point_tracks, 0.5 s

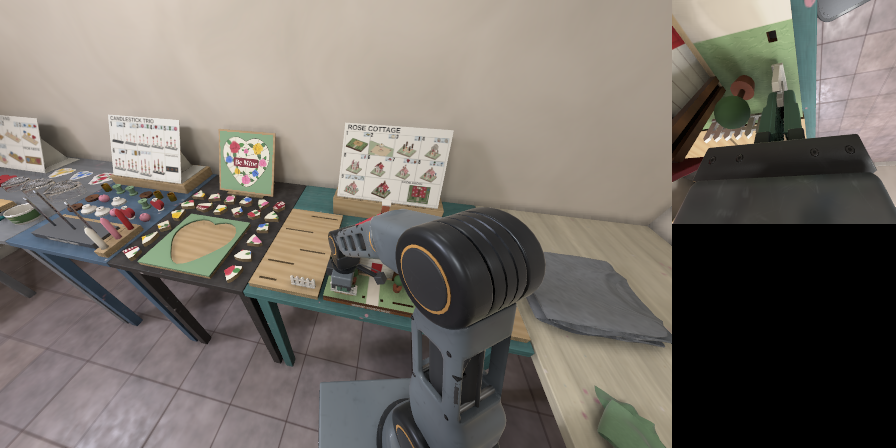R 24 184 668, 0 75 66, -22 64 -73, 6. Base. Camera 630, 0 -75 -66
0: (344.1, 258.7, 0.589)
1: (343.9, 281.0, 0.678)
2: (342.2, 288.3, 0.659)
base: (0.000, 0.000, 0.000)

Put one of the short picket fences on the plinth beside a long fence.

0: (344.1, 261.0, 0.595)
1: (343.7, 283.6, 0.682)
2: (342.4, 289.2, 0.667)
